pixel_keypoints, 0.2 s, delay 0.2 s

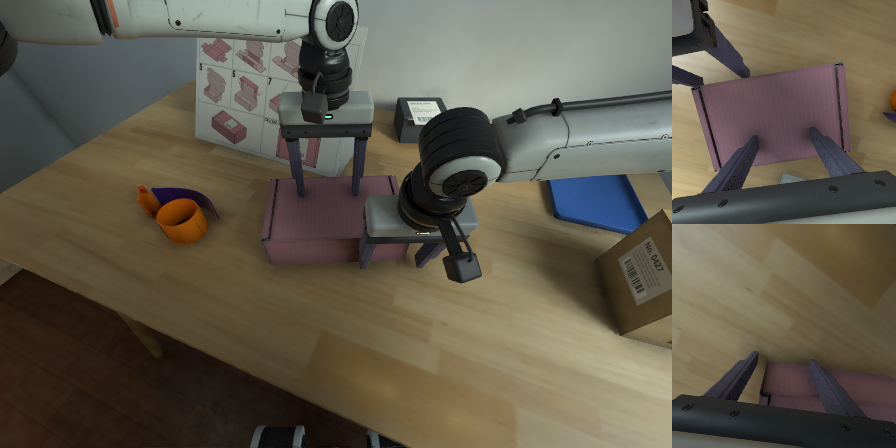R 96 62 470, -4 48 88, -100 1 -6, 88. L -14 -66 502, 0 64 77, -100 2 -2, 88. Base. Head 0 50. Camera 425, 0 -65 -76

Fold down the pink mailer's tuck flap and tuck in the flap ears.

R582496429580556433539556439 L485354495456445495517443495
